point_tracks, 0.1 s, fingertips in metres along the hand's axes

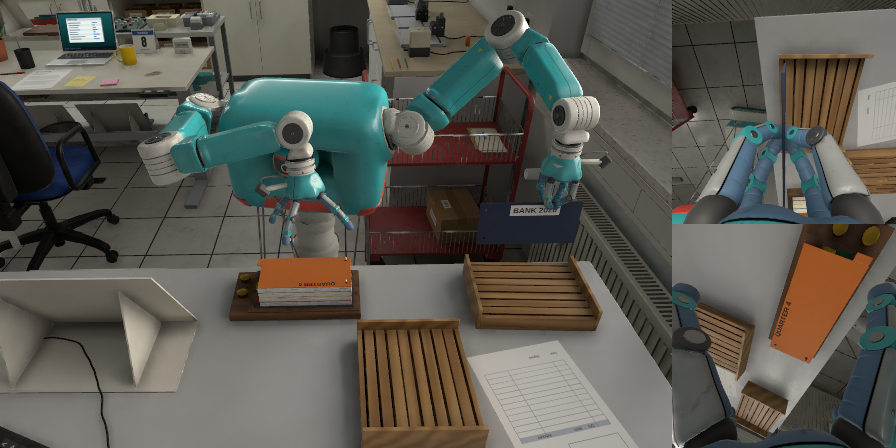R -55 9 1077, 12 92 37, 45 -39 81, 126, tips 0 -95 108, 95 0 108, 0 95 109, -95 0 109. L 488 -45 1131, 3 83 56, 67 40 -63, 1, tips 0 7 123, 8 0 122, 0 -8 122, -7 0 122. Base. Camera 1583, -2 -82 -57
0: (301.0, 173.8, 1.032)
1: (291.7, 241.4, 1.018)
2: (325.0, 214.5, 1.136)
3 thumb: (0.000, -0.095, 0.108)
4 index: (0.095, 0.000, 0.108)
5 middle: (0.000, 0.095, 0.109)
6 ring: (-0.095, 0.000, 0.109)
10: (563.4, 154.9, 1.064)
11: (555.6, 204.7, 1.125)
12: (546.9, 201.2, 1.138)
13 thumb: (0.000, 0.007, 0.123)
14 index: (0.008, 0.000, 0.122)
15 middle: (0.000, -0.008, 0.122)
16 ring: (-0.007, 0.000, 0.122)
base: (0.000, 0.000, 0.000)

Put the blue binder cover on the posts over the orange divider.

0: (301.2, 168.9, 1.032)
1: (303.1, 235.5, 0.998)
2: (324.2, 213.2, 1.131)
4 index: (0.095, 0.000, 0.109)
5 middle: (0.000, 0.096, 0.108)
6 ring: (-0.095, 0.000, 0.108)
10: (563.5, 142.0, 1.039)
11: (554.0, 193.4, 1.101)
12: (545.8, 189.8, 1.114)
13 thumb: (0.000, -0.015, 0.107)
14 index: (-0.022, 0.000, 0.098)
15 middle: (0.000, 0.020, 0.099)
16 ring: (0.021, 0.000, 0.099)
